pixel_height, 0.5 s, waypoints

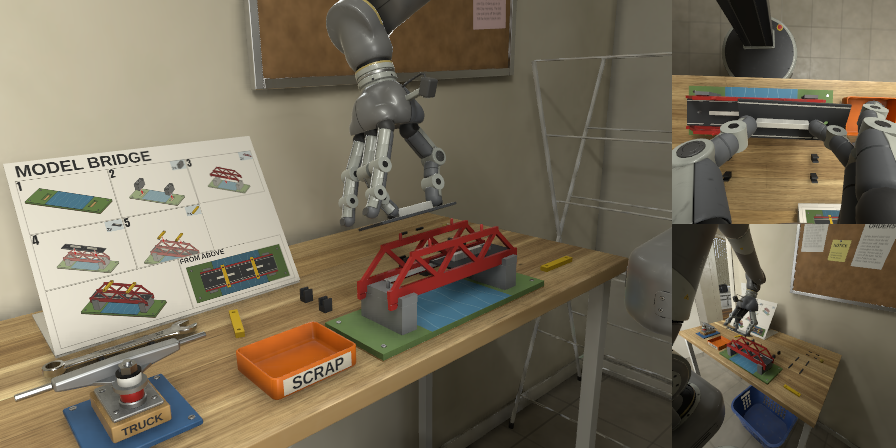R 103 180 782, 23 93 -30, -80 0 -60, 65, tips 0 -47 176, 30 102 174, 0 42 178, -30 100 175. Camera 370, -1 27 96, 100 4 0

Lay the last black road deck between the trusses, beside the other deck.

R409210171500497500485t500508499i500506496m500489498r500500500
